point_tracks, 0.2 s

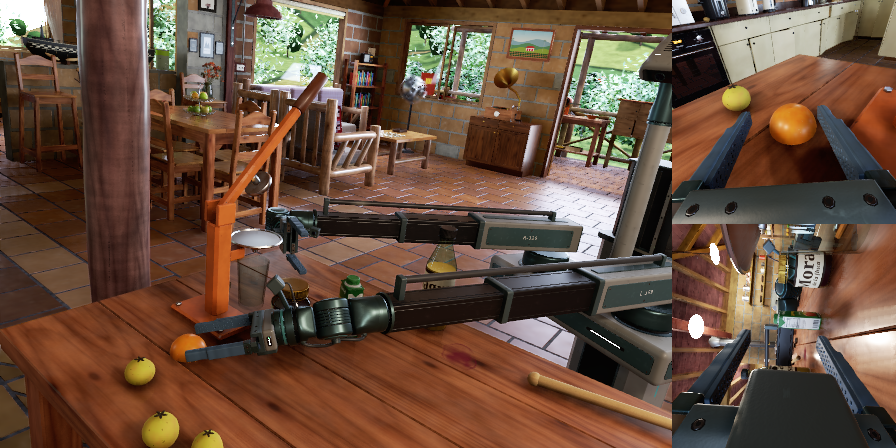R -77 65 1176, 35 30 -89, -6 95 30, 80. L -241 204 891, -99 15 -4, -8 -31 95, 80. Camera 521, 10 -95 -31
0: (287.7, 234.3, 1.282)
1: (302.5, 230.5, 1.161)
2: (300.7, 271.1, 1.191)
10: (265.0, 328.7, 0.895)
11: (201.6, 325.6, 0.938)
12: (191.6, 355.8, 0.843)

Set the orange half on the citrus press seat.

0: (287.7, 234.3, 1.282)
1: (302.5, 230.6, 1.161)
2: (300.7, 271.1, 1.191)
10: (260.4, 329.0, 0.898)
11: (197.7, 327.4, 0.942)
12: (187.4, 357.4, 0.847)
